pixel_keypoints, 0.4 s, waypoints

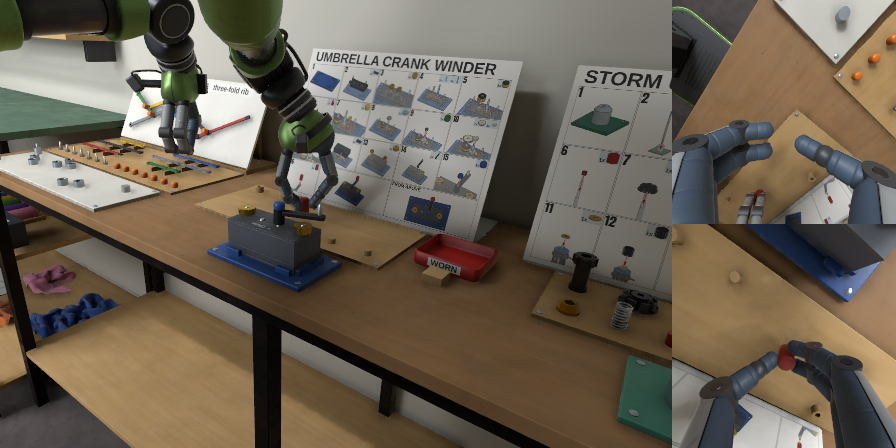R -53 -41 787, -5 93 37, -100 -2 -7, 9, tips 0 -14 145, 12 12 146, -12 13 147. L -261 -125 798, -5 93 37, 1 -37 93, 20, tips 0 19 130, 12 -18 130, -12 -18 130. Base. Camera 302, 5 -93 -37

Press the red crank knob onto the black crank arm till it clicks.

R481325365485446373472445374t500507498i500493497m500493497 L345285498353389496347396502t500500500i500500500m500500500 B500500500
